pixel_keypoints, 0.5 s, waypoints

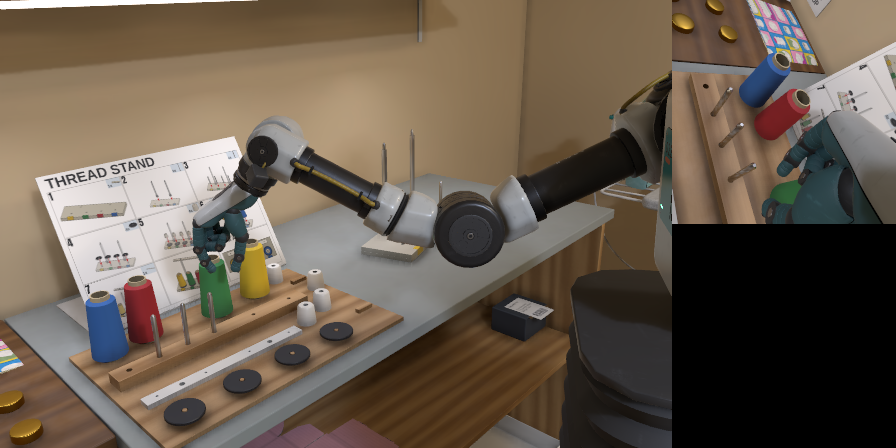R -183 66 979, 5 94 34, -100 4 5, 12, tips 15 28 125, 15 66 125, 7 44 75, -10 40 66, -22 39 59. Base. Camera 523, -5 -94 -34

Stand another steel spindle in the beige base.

R362470486383575488359578485t500500500i501500500m500500500r499500501l500500500 B500500500
